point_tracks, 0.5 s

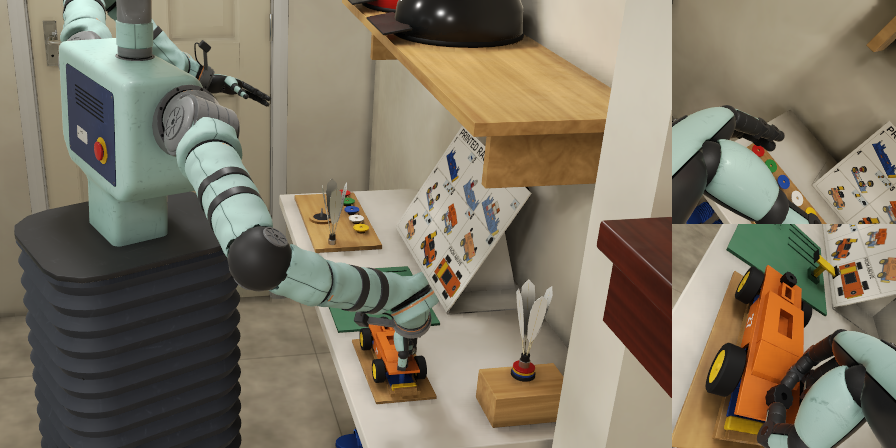R 119 250 1603, -6 94 35, 25 -32 91, 7, tips 14 26 90, 15 52 91, 6 38 53. L -191 -300 2160, 79 48 -37, -44 3 -90, 81, tips 13 10 103, 18 -89 104, 3 -89 105. Base. Camera 1747, 3 -91 -42
0: (408.9, 303.2, 1.561)
1: (401.3, 368.3, 1.591)
2: (404.1, 361.3, 1.615)
3: (0.014, 0.026, 0.090)
4: (0.015, 0.052, 0.091)
5: (0.006, 0.038, 0.053)
10: (217.2, 75.5, 2.205)
11: (243.6, 94.7, 2.115)
12: (265.6, 98.9, 2.205)
13: (0.013, 0.010, 0.103)
14: (0.018, -0.089, 0.104)
15: (0.003, -0.089, 0.105)
base: (0.000, 0.000, 0.000)

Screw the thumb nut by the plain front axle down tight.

0: (411.4, 305.4, 1.554)
1: (396.8, 365.4, 1.599)
2: (407.4, 364.6, 1.605)
3: (0.015, 0.032, 0.087)
4: (0.016, 0.045, 0.089)
10: (217.3, 75.5, 2.205)
11: (243.7, 94.7, 2.115)
12: (265.6, 98.8, 2.205)
